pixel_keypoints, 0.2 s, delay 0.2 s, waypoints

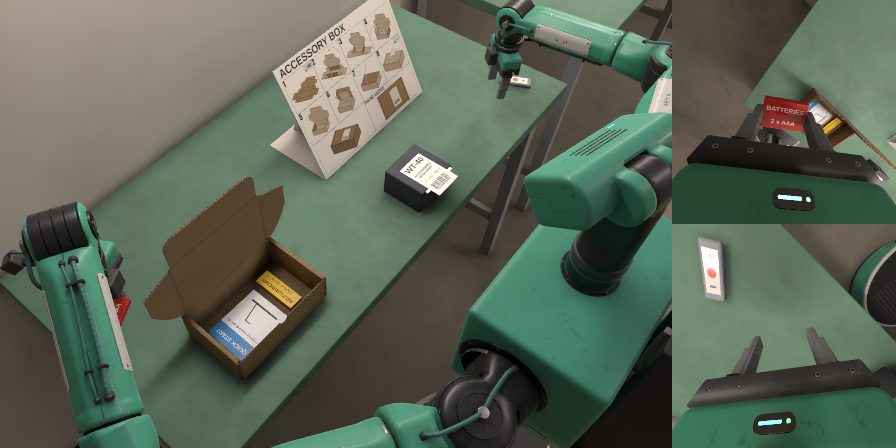R 420 -365 1610, 0 60 80, 14 79 -59, 66. L -355 137 963, 0 60 80, 17 -79 59, 59. Base. Camera 2017, 0 -60 -80

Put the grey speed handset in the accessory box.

R694210536683251533682281535 L249568500283602497265658504 B499501500
